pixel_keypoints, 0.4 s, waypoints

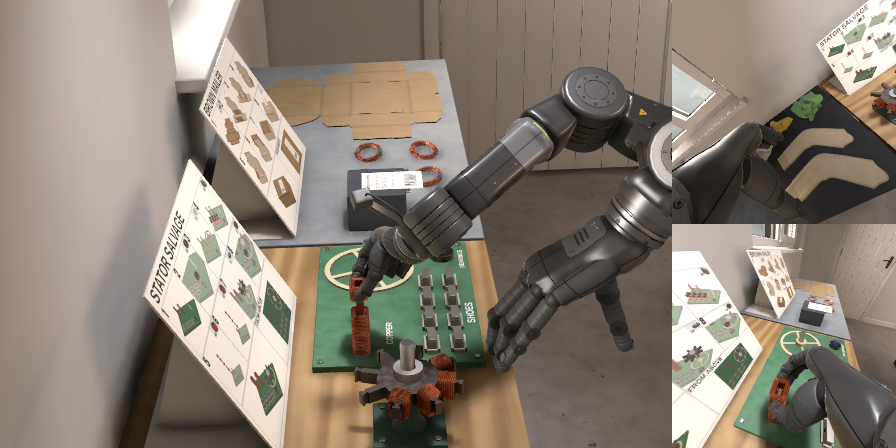R 37 93 1613, -45 78 43, 4 -47 88, 30, tips 15 25 124, 23 70 125, 6 70 125, -10 43 56, -22 42 51. L 214 113 1028, 6 89 45, 100 -6 -1, 96, tips 15 12 123, 21 -106 124, 4 -106 125, -13 -107 122, -28 -104 102. Base. Camera 939, -5 -89 -45

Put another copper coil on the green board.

R563521508525623511525604503t501504499i500498499m500498499r500500500l501499501 L728510500 B500500500
